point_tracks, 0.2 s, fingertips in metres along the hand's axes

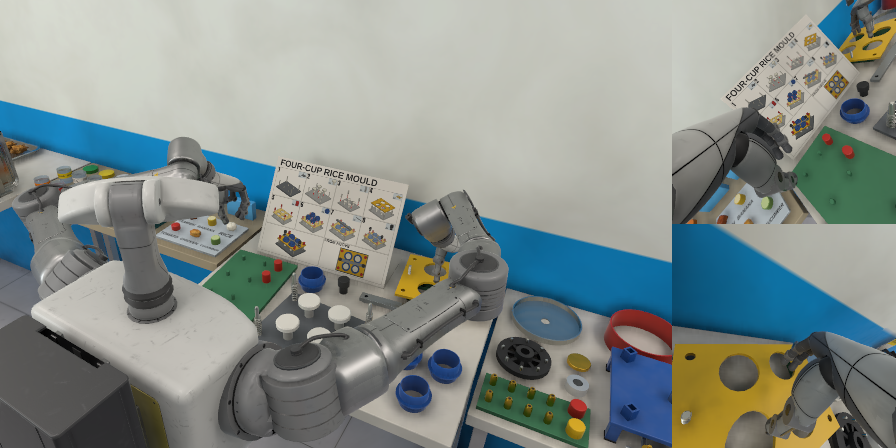R 313 132 1370, -2 85 52, 89 -22 40, 81, tips 11 2 134, 26 100 135, 7 99 135, -11 43 72. L -282 -20 1367, -3 85 52, -72 35 -61, 28, tips 15 -28 134, 25 -73 136, 6 -72 135, -11 -43 71. Base. Camera 893, 3 -85 -52
0: (455.7, 234.5, 1.308)
1: (434.3, 276.0, 1.350)
2: (463.7, 266.6, 1.390)
3 thumb: (0.011, 0.002, 0.134)
4 index: (0.026, 0.100, 0.135)
5 middle: (0.007, 0.099, 0.135)
6 ring: (-0.011, 0.043, 0.072)
10: (228.2, 176.2, 1.304)
11: (224.5, 218.7, 1.352)
12: (239.3, 212.7, 1.381)
13 thumb: (0.015, -0.028, 0.134)
14 index: (0.025, -0.073, 0.136)
15 middle: (0.006, -0.072, 0.135)
16 ring: (-0.011, -0.043, 0.071)
base: (0.000, 0.000, 0.000)

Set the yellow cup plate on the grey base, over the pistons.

0: (455.8, 234.8, 1.311)
1: (434.3, 276.3, 1.353)
2: (463.7, 267.0, 1.393)
5 middle: (0.006, 0.099, 0.135)
6 ring: (-0.011, 0.044, 0.071)
10: (228.9, 176.3, 1.307)
11: (225.1, 218.8, 1.355)
12: (239.8, 212.8, 1.384)
13 thumb: (0.015, -0.029, 0.134)
14 index: (0.026, -0.073, 0.136)
